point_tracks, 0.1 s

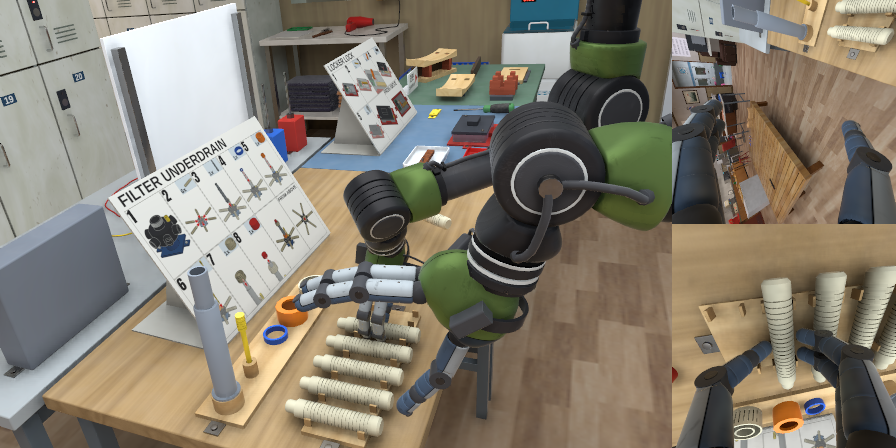R 68 162 908, -6 93 36, -38 31 -87, 26, tips 0 -22 145, 12 22 146, -12 21 146. L 25 116 528, -75 49 44, 62 74 24, 126, tips 0 75 145, 12 -74 147, -12 -74 147. Base. Camera 590, -10 -89 -45
0: (384.5, 255.9, 0.865)
1: (382.1, 317.5, 0.929)
2: (373.0, 331.1, 0.888)
3: (0.000, -0.022, 0.145)
4: (0.012, 0.022, 0.146)
5: (-0.012, 0.021, 0.146)
10: (473.5, 292.5, 0.474)
11: (408.7, 400.6, 0.545)
12: (312.5, 292.0, 0.510)
13: (0.000, 0.075, 0.145)
14: (0.012, -0.074, 0.147)
15: (-0.012, -0.074, 0.147)
base: (0.000, 0.000, 0.000)

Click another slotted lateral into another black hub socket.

0: (384.5, 255.9, 0.865)
1: (381.5, 318.4, 0.926)
2: (373.6, 330.2, 0.891)
3: (0.000, -0.018, 0.145)
4: (0.012, 0.018, 0.146)
5: (-0.012, 0.017, 0.146)
10: (473.4, 292.6, 0.474)
11: (408.6, 400.6, 0.545)
12: (312.4, 292.1, 0.510)
